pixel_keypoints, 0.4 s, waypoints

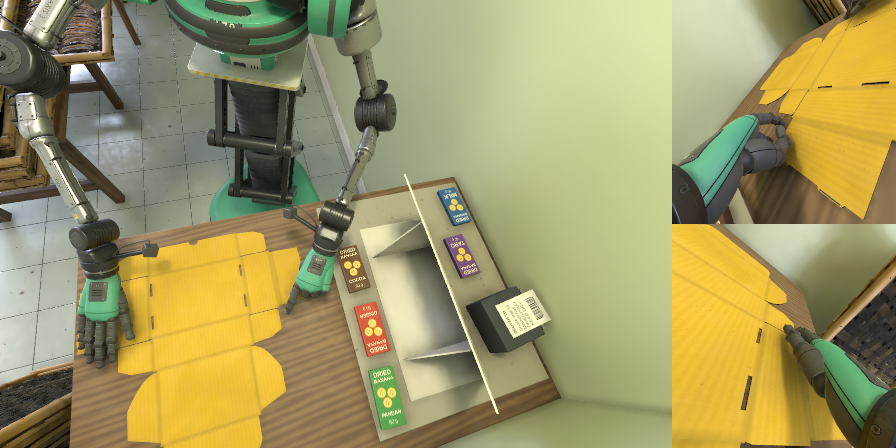R -487 217 718, -12 56 82, 4 83 -56, 30, tips 55 104 75, 27 144 96, 4 154 101, -18 145 97, -39 120 89. L -80 163 768, -18 55 81, 31 -75 58, 0, tips 33 -78 94, 29 -112 120, 5 -40 64, -10 -37 59, -22 -37 54. Base. Camera 1606, 12 -41 -91

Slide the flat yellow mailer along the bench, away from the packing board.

R267606504296620501290648507t500500500i500500501m500497504r500500500l499502497 L469563501467589501464600502t500500500i500504501m500501500r500500500l500500500 B500500500
